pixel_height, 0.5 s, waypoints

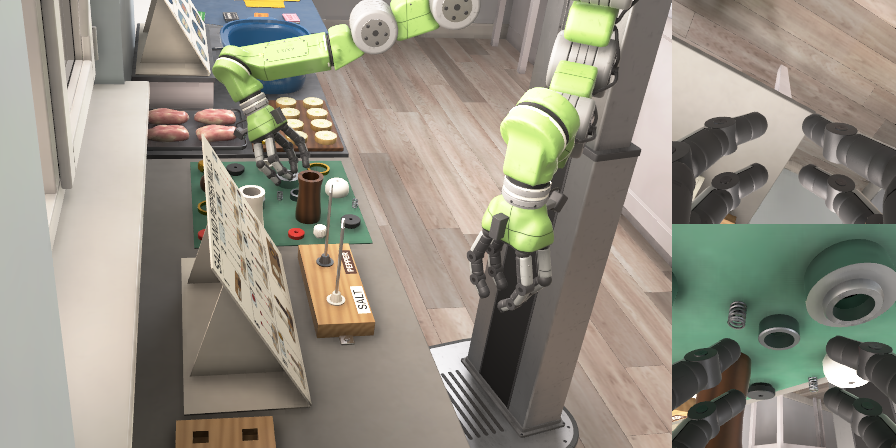R -35 826 1589, 53 80 -29, 48 0 88, 52, tips 18 -34 146, 18 34 146, -18 34 146, -18 -34 146. L 284 647 925, 0 100 0, 61 0 -80, 21, tips 18 18 147, 18 -18 147, -18 -18 146, -18 18 147. Base. Camera 887, 4 51 86, 100 -8 0

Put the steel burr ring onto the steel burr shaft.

R302189027500500501501t500500500i500500500m500500500r500500500 L502291240500500500501t500500500i500500499m500501500r500500500 B500500500
